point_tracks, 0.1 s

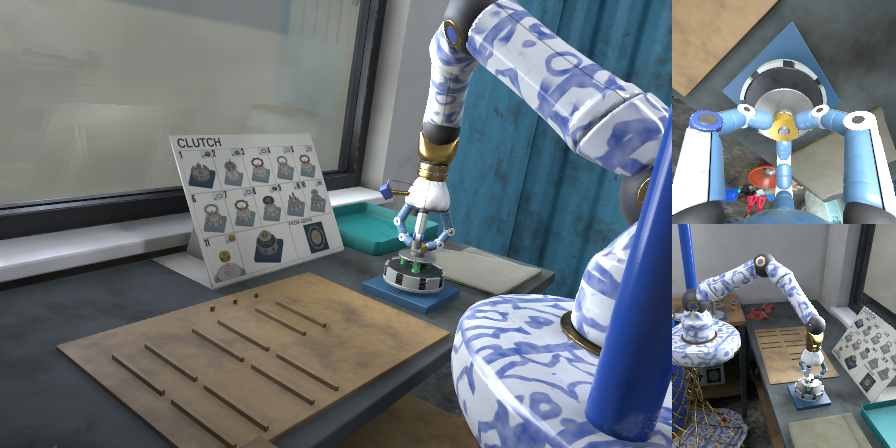R 167 52 1128, -13 95 27, 27 -23 93, 26, tips 0 -22 132, 18 11 132, -18 10 132. Base. Camera 426, 13 -96 -27
0: (428.2, 191.5, 1.095)
1: (415.9, 252.1, 1.106)
2: (419.0, 245.8, 1.149)
3: (0.000, -0.022, 0.132)
4: (0.018, 0.011, 0.132)
5: (-0.018, 0.010, 0.132)
base: (0.000, 0.000, 0.000)

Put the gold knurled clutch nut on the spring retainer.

0: (426.9, 191.7, 1.093)
1: (412.0, 250.3, 1.115)
2: (421.0, 248.1, 1.137)
3: (0.000, -0.018, 0.129)
4: (0.009, 0.006, 0.127)
5: (-0.008, 0.003, 0.126)
